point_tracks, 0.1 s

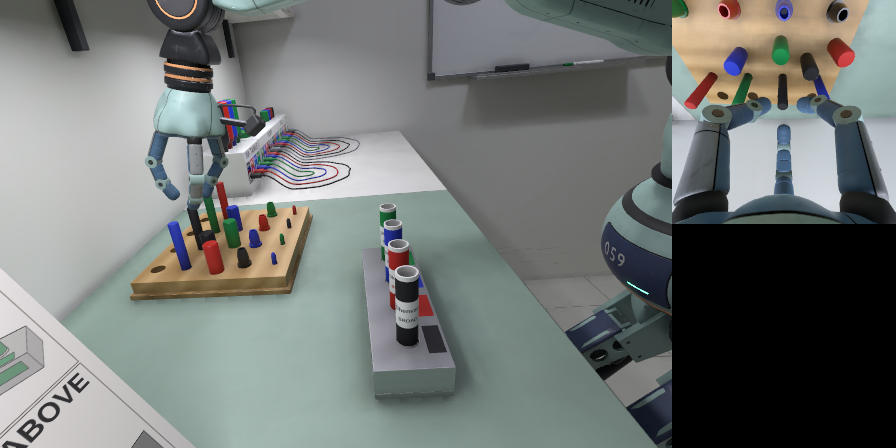R -218 -46 530, -15 90 41, -52 28 -81, 35, tips 0 -25 146, 22 13 147, -22 12 146. Base. Camera 277, -9 -91 -41
0: (188.8, 110.1, 0.481)
1: (205.0, 188.7, 0.552)
2: (173.9, 196.3, 0.508)
3: (0.000, -0.025, 0.146)
4: (0.022, 0.013, 0.147)
5: (-0.022, 0.012, 0.146)
base: (0.000, 0.000, 0.000)

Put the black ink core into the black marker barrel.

0: (187.0, 113.5, 0.484)
1: (202.7, 191.2, 0.555)
2: (171.7, 198.8, 0.511)
3: (0.000, -0.026, 0.146)
4: (0.022, 0.012, 0.146)
